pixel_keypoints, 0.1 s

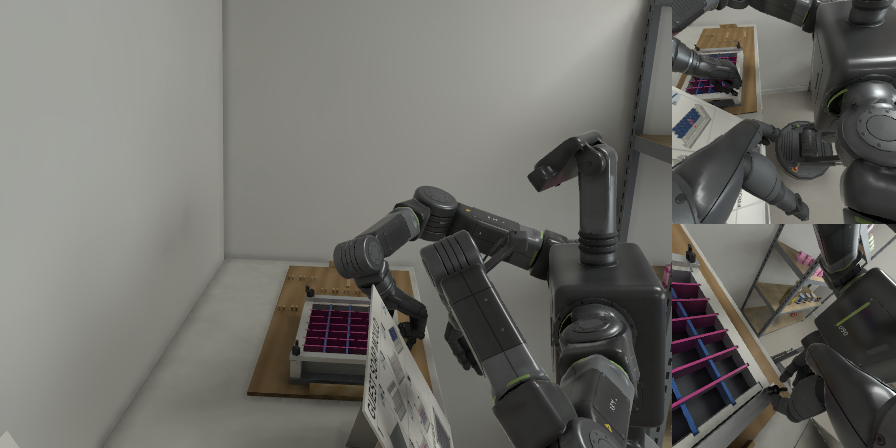R 125 236 1328, -3 97 25, 91 -8 40, 10, tips 15 29 124, 15 65 126, 7 44 74, -10 40 66, -21 39 59. L 258 215 1027, 52 86 2, 11 -4 -99, 96, tips 15 12 123, 21 -106 124, 4 -106 125, -13 -107 122, -28 -104 102. Base. Camera 659, 4 -97 -25

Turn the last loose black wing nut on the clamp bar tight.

R566596500557682503568682497t500500500i500501500m500500500r500500499l500500500 L629610499684721499656702499 B500500500
